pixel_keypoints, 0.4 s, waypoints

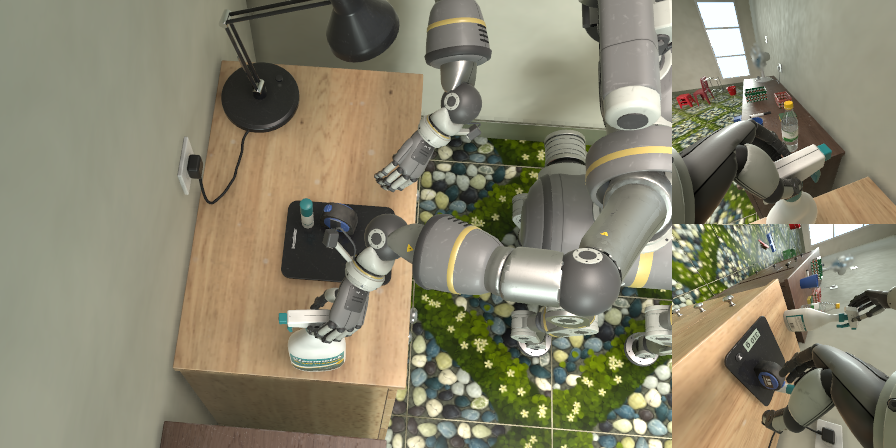R 110 -103 1710, -55 11 83, -29 90 -32, 45, tips 13 10 104, 18 68 106, 3 68 105, -11 69 103, -24 70 91. L -35 158 1473, -58 29 76, 4 -92 39, 23, tips 13 -19 105, 18 -56 105, 3 -53 106, -10 -52 103, -23 -53 92. Camera 2477, -1 -39 -92

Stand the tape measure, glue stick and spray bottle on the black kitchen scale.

R595403500560399499551440501t500500500i500500500m500500500r500500500l500500500 L521615499479629496477650501t504465485i499521493m501509495r501507498l500504500
